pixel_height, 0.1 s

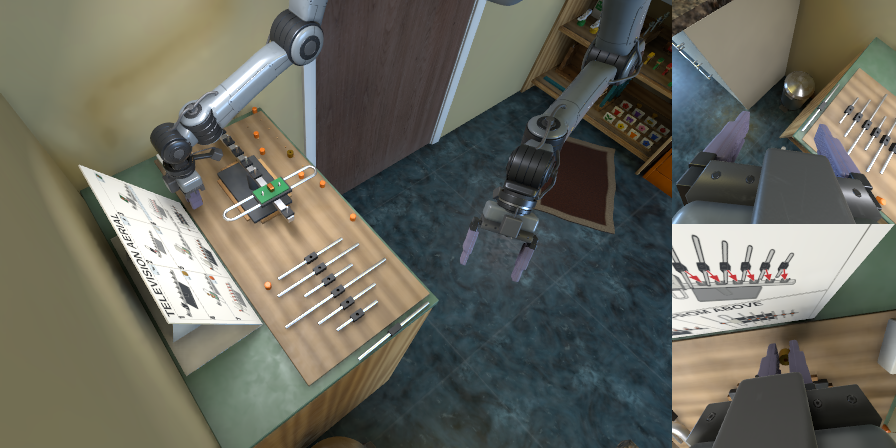R -332 912 647, -1 100 -1, -64 0 77, 17. L 339 760 393, -22 76 -61, -94 0 34, 94. Base. Camera 967, 3 84 54, 100 -4 0

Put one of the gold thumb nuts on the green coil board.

R203194088501485500483 L490265207
